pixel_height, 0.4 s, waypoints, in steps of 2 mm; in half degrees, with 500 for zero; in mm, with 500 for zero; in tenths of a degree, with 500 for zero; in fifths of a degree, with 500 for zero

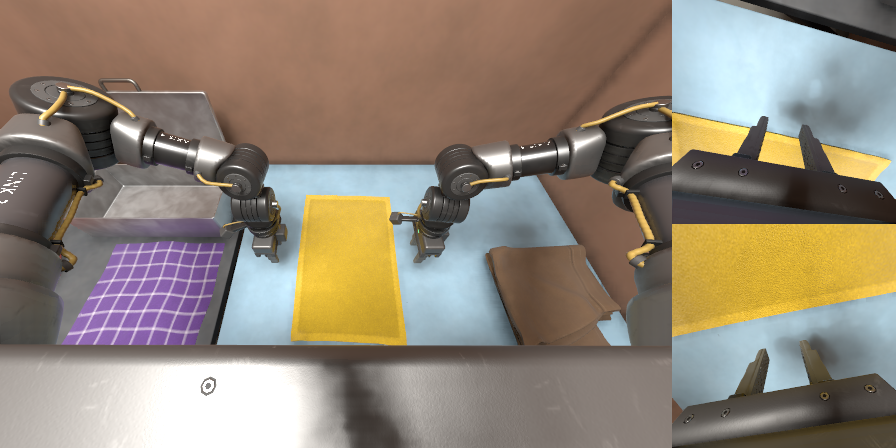R 223 605 302, 0 100 0, 0 0 100, 44. L -166 604 302, 0 100 -1, 0 1 100, 44. Base. Head 0 57. Camera 1530, 0 84 54, 100 0 0

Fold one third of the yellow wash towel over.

R413253452 L276252453 B500500500
